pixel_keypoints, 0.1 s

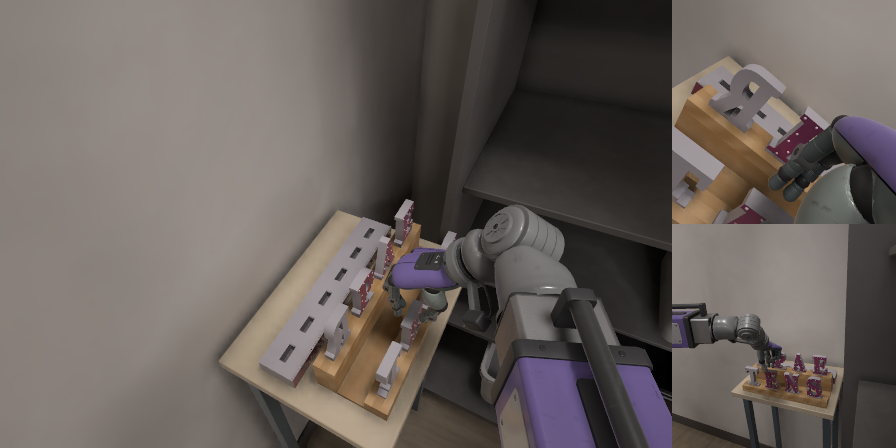R 118 135 626, 7 70 71, -87 -31 39, 25, tips 15 27 122, 23 67 123, 6 67 123, -9 32 78, -18 32 70. Base. Camera 673, -7 -70 -71

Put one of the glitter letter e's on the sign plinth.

R578565519582640522565629512t500510500i500494499m500495500r499500500l501500500 B500500500
